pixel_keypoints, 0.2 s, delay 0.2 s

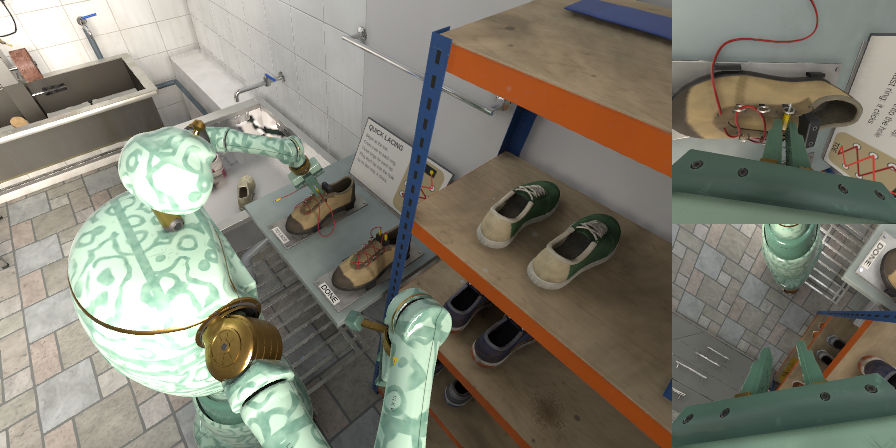R 88 274 674, -15 65 75, 14 -74 66, 34. L -63 -116 1266, 40 55 73, 82 -57 -2, 7. Base. Camera 974, -2 -67 -74

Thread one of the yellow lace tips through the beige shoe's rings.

R563677501544735501546693501 L465414505482447504478450504 B500500500
